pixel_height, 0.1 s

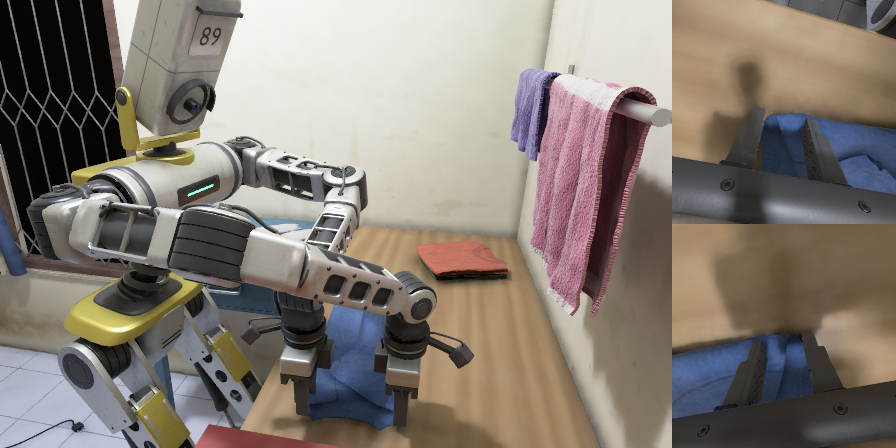R 108 541 589, 0 100 4, -19 4 -98, 36. L -46 539 609, 1 100 4, 19 -4 98, 37. Base. Camera 563, 0 36 93, 100 -1 0

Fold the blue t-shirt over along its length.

R399412014501500499500 L305402014501500500500 B500500500
